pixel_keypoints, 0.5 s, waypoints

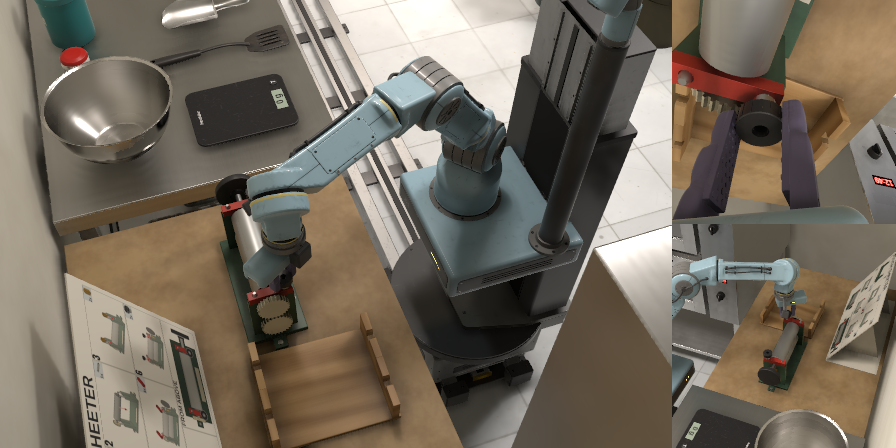R -79 78 1261, 3 61 79, 62 -63 47, 29. Camera 1197, -2 -61 -79

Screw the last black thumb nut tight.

R449513493443576504466581482
